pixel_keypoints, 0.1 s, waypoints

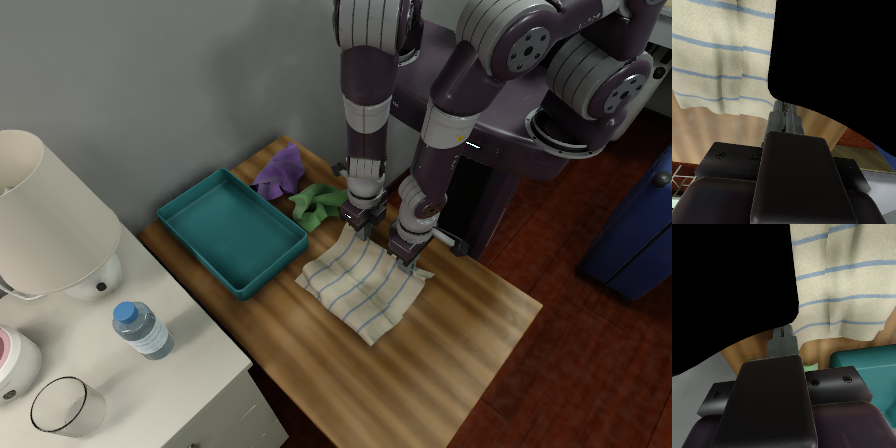R 60 20 902, 2 59 80, -68 60 -42, 2. L 150 85 852, 2 60 80, 68 -60 43, 6. Base. Camera 790, -2 -60 -80

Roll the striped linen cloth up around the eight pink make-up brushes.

R518457455522505462512517458 L575508451570556456565565458 B501500500
